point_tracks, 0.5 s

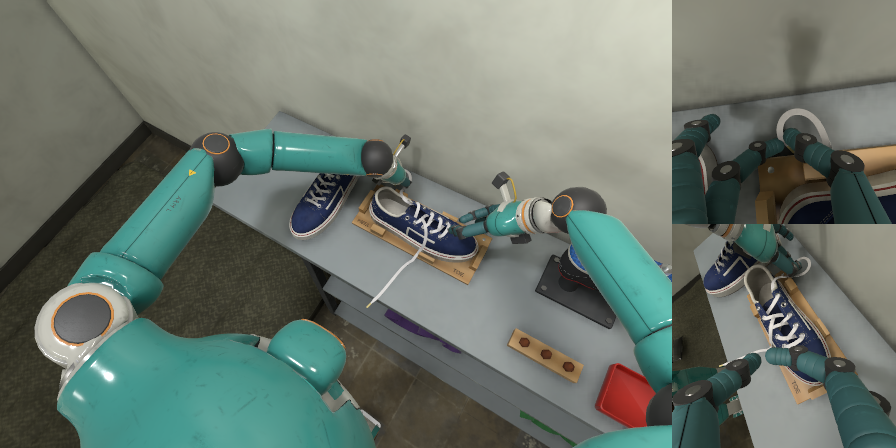R 263 -1 807, -41 8 91, 84 -37 40, 30, tips 0 -32 145, 12 -8 133, -12 37 146. L 151 -122 1010, 32 3 95, 74 62 -27, 30, tips 0 8 145, 12 -72 146, -12 -7 146. Base. Camera 1693, -10 -42 -90
0: (513.9, 217.2, 0.698)
1: (456.7, 227.2, 0.797)
2: (474.0, 218.1, 0.817)
3: (0.000, -0.032, 0.145)
4: (0.012, -0.008, 0.133)
5: (-0.012, 0.037, 0.146)
10: (385.6, 166.8, 0.896)
11: (402.9, 180.3, 1.003)
12: (387.3, 168.7, 1.016)
13: (0.000, 0.008, 0.145)
14: (0.012, -0.072, 0.146)
15: (-0.012, -0.007, 0.146)
base: (0.000, 0.000, 0.000)

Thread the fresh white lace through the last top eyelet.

0: (513.8, 217.2, 0.698)
1: (456.7, 227.2, 0.797)
2: (473.9, 218.1, 0.817)
3: (0.000, -0.033, 0.145)
5: (-0.012, 0.038, 0.146)
10: (385.6, 166.7, 0.896)
11: (404.6, 181.4, 1.001)
12: (385.8, 167.4, 1.017)
13: (0.000, 0.016, 0.145)
14: (0.012, -0.073, 0.146)
15: (-0.012, -0.015, 0.146)
